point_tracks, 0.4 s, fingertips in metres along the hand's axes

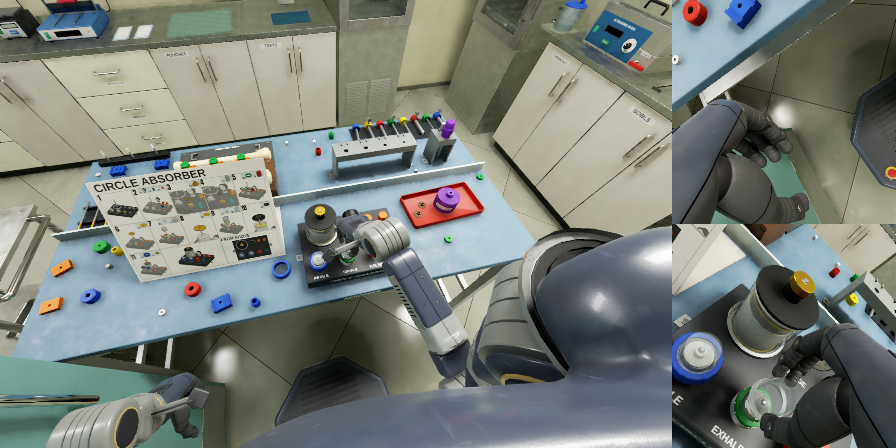R 33 60 705, 0 55 83, -38 -77 51, 33, tips 16 23 125, 24 71 125, 6 72 125, -10 42 56, -22 42 51. L -279 382 519, 15 86 49, 28 44 -85, 40, tips 15 -19 124, 21 -75 125, 4 -74 126, -12 -75 122, -27 -77 109. Base. Head -18 56. Camera 738, 0 -55 -83
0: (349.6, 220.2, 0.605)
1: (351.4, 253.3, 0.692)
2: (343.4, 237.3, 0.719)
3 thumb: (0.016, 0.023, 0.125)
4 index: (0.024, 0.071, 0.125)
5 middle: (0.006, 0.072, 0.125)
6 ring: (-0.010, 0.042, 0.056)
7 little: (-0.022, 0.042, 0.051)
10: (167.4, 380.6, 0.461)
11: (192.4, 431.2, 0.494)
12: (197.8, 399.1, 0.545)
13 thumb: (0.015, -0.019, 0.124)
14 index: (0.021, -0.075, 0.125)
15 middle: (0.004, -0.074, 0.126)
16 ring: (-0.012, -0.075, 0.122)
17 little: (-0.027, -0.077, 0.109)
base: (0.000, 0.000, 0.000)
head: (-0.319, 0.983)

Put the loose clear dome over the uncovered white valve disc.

0: (349.5, 226.1, 0.624)
1: (350.1, 255.3, 0.714)
2: (344.5, 244.0, 0.734)
3 thumb: (0.016, 0.032, 0.123)
4 index: (0.023, 0.068, 0.125)
5 middle: (0.006, 0.067, 0.124)
7 little: (-0.021, 0.041, 0.052)
10: (167.4, 380.7, 0.460)
11: (192.4, 431.4, 0.494)
12: (197.8, 399.1, 0.545)
13 thumb: (0.015, -0.019, 0.125)
14 index: (0.021, -0.074, 0.126)
